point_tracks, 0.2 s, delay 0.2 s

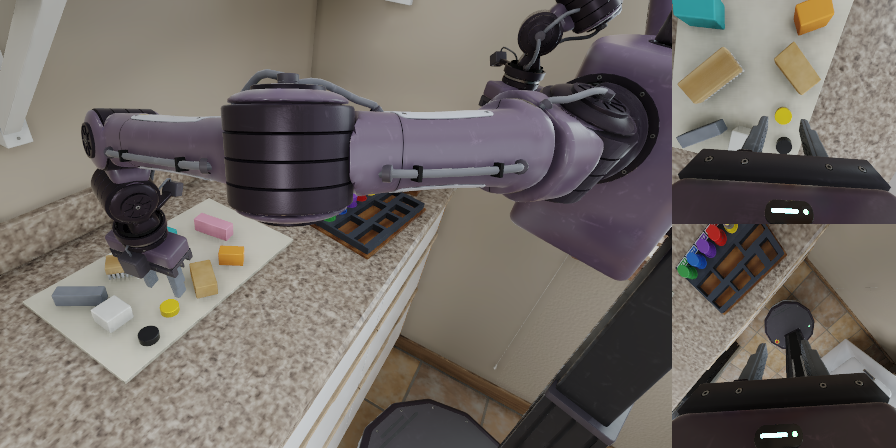R 322 -161 778, -13 80 59, 94 -9 32, 48. L -290 102 650, -8 70 71, 94 28 -18, 44. Base. Camera 577, 13 -80 -59
0: (517.7, 84.1, 0.707)
1: (479.8, 144.2, 0.767)
2: (507.0, 143.5, 0.789)
10: (144.3, 235.4, 0.564)
11: (180.6, 289.0, 0.644)
12: (147.8, 277.1, 0.655)
base: (0.000, 0.000, 0.000)

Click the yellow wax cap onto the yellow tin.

0: (517.7, 84.1, 0.708)
1: (479.8, 144.1, 0.767)
2: (506.9, 143.4, 0.789)
10: (148.7, 252.0, 0.585)
11: (183.4, 301.9, 0.665)
12: (151.6, 290.2, 0.676)
